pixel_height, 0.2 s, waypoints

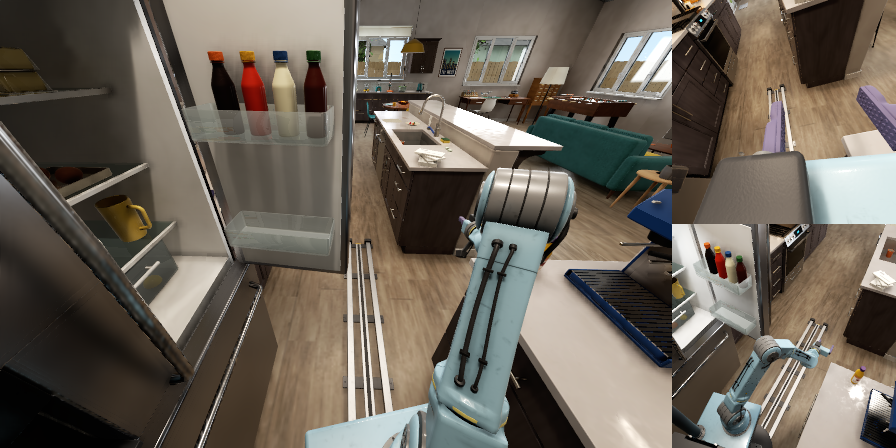R 440 431 641, 10 21 97, 99 2 -11, 72. Base. Head -10 35. Camera 632, 0 57 82, 100 0 0

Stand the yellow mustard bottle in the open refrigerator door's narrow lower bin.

R474226185496518502500 B500500500
